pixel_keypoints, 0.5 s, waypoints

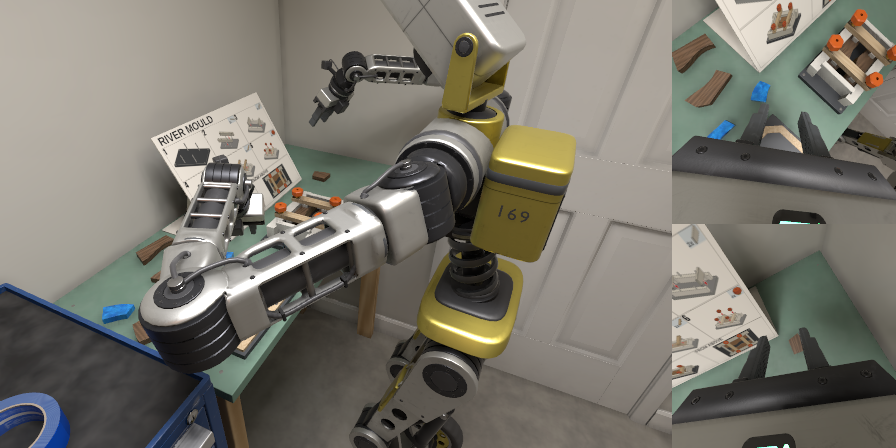R -51 -314 1210, -48 46 75, 63 -42 66, 42. L -200 10 841, -10 37 93, 99 -4 12, 42. Base. Camera 614, 2 -83 -55

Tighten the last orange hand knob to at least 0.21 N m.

R501301500 L396473493417504496387509492 B500500500
